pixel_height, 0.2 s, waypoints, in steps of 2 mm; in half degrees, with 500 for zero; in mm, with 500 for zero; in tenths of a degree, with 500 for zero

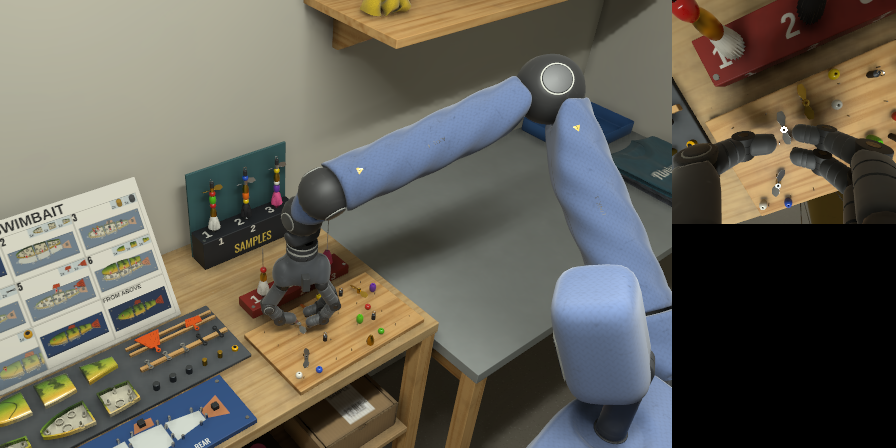R -22 1020 1060, 0 100 0, 97 0 23, 16, tips 0 -20 159, 15 18 160, -15 18 160. Base. Camera 1937, 3 59 81, 100 -5 0

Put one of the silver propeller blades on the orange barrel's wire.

R299322455500498500499t500500501i500500499m500500500 B500500500
